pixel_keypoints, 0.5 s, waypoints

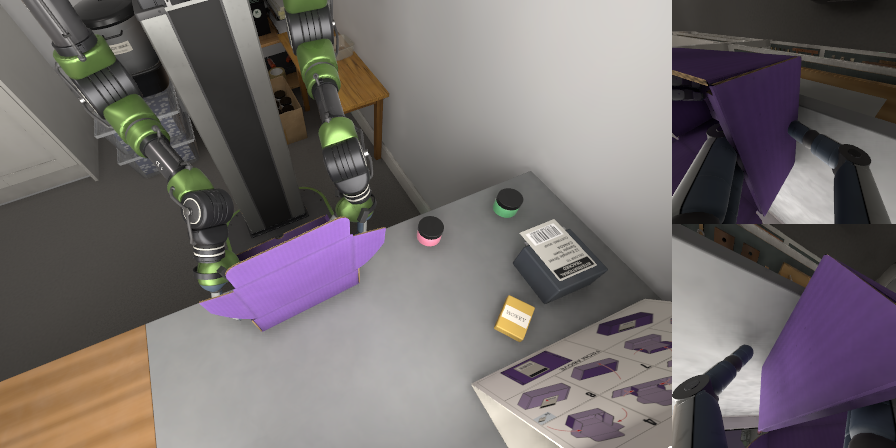R -193 169 788, 44 66 61, 58 -72 37, 69, tips 0 -43 145, 12 44 146, -12 42 146. L 8 56 839, -31 81 49, 85 1 52, 5, tips 0 12 140, 12 -12 146, -12 -8 147. Base. Camera 753, -8 -55 -83

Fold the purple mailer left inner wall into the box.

R385564482408634483430588486t500500500i500491501m500500500 L514468498506532495499533501t500488496i500522491m500520490 B500500500
